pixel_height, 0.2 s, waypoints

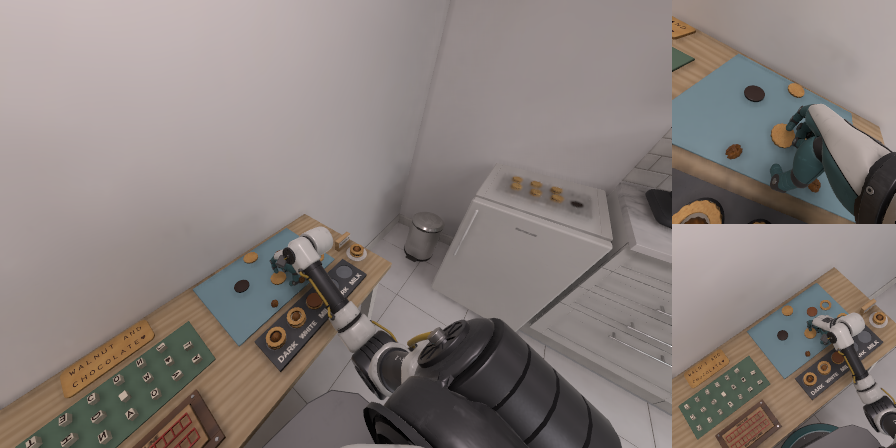R -168 614 447, -15 97 -19, -77 1 64, 39, tips 15 10 115, 15 84 116, 7 44 74, -10 40 66, -21 39 59. Base. Camera 661, 0 65 76, 100 -1 0

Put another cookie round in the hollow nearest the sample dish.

R278273041501493501501t499500500i500500500m500500500r500500500l500500499 B500500500
